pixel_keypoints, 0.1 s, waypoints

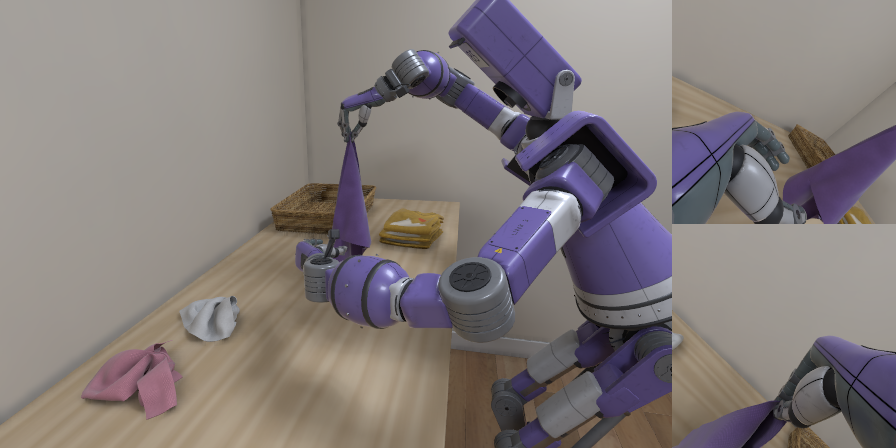R 35 -223 1151, -20 85 50, -96 -27 8, 0, tips 13 43 124, 17 52 126, 3 48 126, -12 47 122. L -14 54 1037, 51 -10 85, 86 13 -50, 50, tips 15 -14 125, 21 -79 125, 4 -79 125, -13 -80 122. Base. Camera 1333, -3 -95 -30

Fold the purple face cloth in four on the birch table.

R523301502516372499506368495t504522491i502483493m502492496r500501499 L463545500507538499479529502t500500500i500498501r500501500 B500500500
